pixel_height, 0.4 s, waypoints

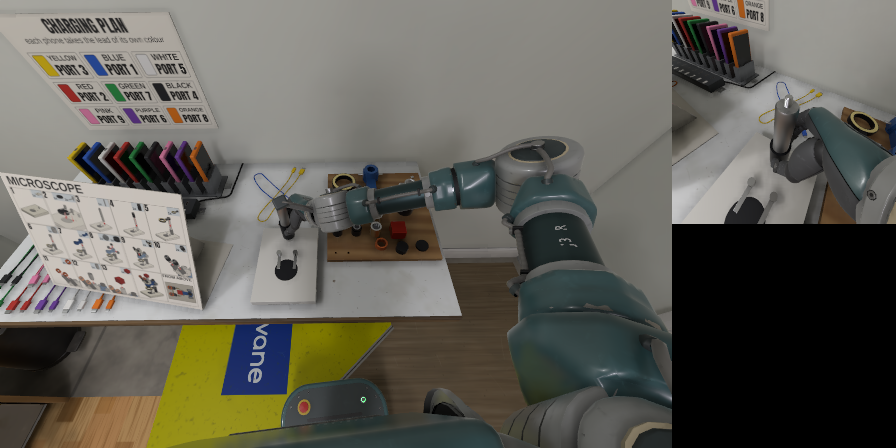R -133 552 390, -49 87 -10, -19 0 98, 27, tips 16 26 124, 23 68 125, 6 67 125, -10 43 56, -22 42 51. Base. Head -6 55. Camera 640, 0 81 58, 100 1 0

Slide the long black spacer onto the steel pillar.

R287228071500500500486t501518495i499491498m500491497r500500500l501499500 B500500500
